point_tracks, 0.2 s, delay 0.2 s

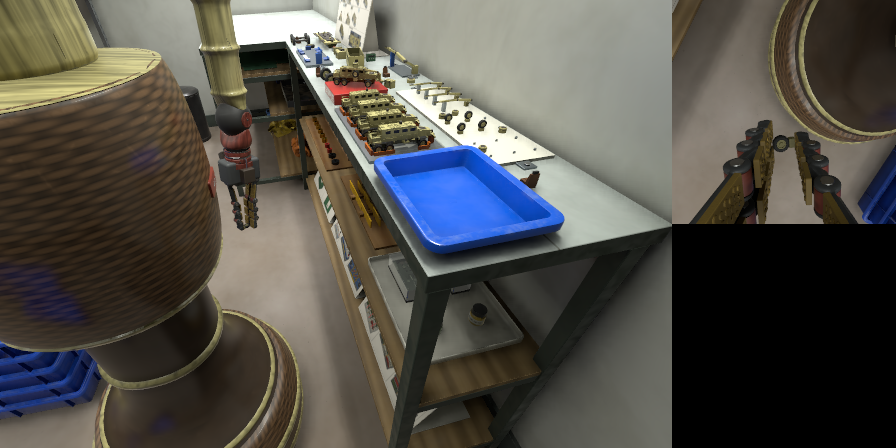R -250 -8 906, -4 87 49, -71 32 -63, 20. Base. Camera 1052, -4 -78 -62
0: (239.9, 179.4, 0.848)
1: (250.8, 217.8, 0.919)
2: (238.0, 222.4, 0.894)
base: (0.000, 0.000, 0.000)

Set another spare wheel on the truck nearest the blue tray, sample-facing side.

0: (240.2, 133.0, 0.781)
1: (250.9, 177.9, 0.853)
2: (240.4, 182.1, 0.828)
